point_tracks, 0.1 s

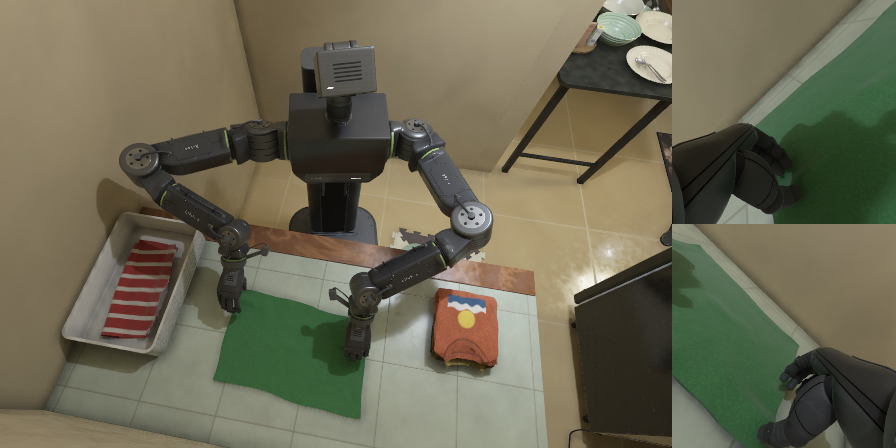R -264 206 1022, -3 56 83, -15 82 -56, 51, tips 13 7 105, 18 72 106, 3 70 106, -11 69 102, -25 71 93. L 39 322 987, -2 46 89, 15 -88 46, 20, tips 13 -23 104, 17 -56 105, 3 -56 105, -11 -54 102, -24 -56 92. Base. Camera 1909, 2 -46 -89
0: (231.1, 278.4, 0.922)
1: (243.4, 285.5, 1.042)
2: (235.9, 309.5, 1.002)
3: (0.013, 0.007, 0.105)
4: (0.018, 0.072, 0.106)
5: (0.003, 0.070, 0.106)
6: (-0.011, 0.069, 0.102)
7: (-0.025, 0.071, 0.093)
10: (352.2, 334.7, 0.880)
11: (350.6, 335.7, 0.996)
12: (348.5, 351.1, 0.978)
13: (0.013, -0.023, 0.104)
14: (0.017, -0.056, 0.105)
15: (0.003, -0.056, 0.105)
16: (-0.011, -0.054, 0.102)
17: (-0.024, -0.056, 0.092)
base: (0.000, 0.000, 0.000)

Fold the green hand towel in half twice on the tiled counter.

0: (231.1, 277.7, 0.922)
1: (243.6, 284.1, 1.043)
2: (235.6, 309.6, 1.001)
3: (0.013, 0.005, 0.104)
4: (0.018, 0.074, 0.105)
5: (0.003, 0.074, 0.105)
6: (-0.011, 0.073, 0.102)
7: (-0.023, 0.075, 0.092)
10: (352.6, 334.5, 0.871)
11: (351.2, 332.8, 0.990)
12: (348.4, 353.9, 0.965)
13: (0.013, -0.016, 0.104)
14: (0.017, -0.062, 0.105)
15: (0.003, -0.063, 0.105)
16: (-0.010, -0.063, 0.102)
17: (-0.024, -0.065, 0.092)
